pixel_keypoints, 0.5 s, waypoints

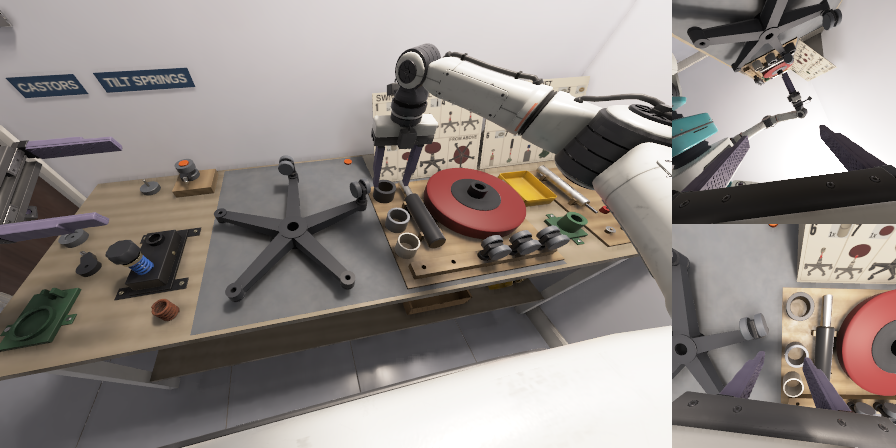R 147 -116 600, 0 64 77, 100 -5 4, 70. L -367 -70 351, 98 -16 13, -19 -91 36, 128. Base. Head -12 50. Camera 555, 0 -64 -77

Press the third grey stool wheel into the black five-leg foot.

R613400448578452481613469429 L178448500 B500500500 E501500
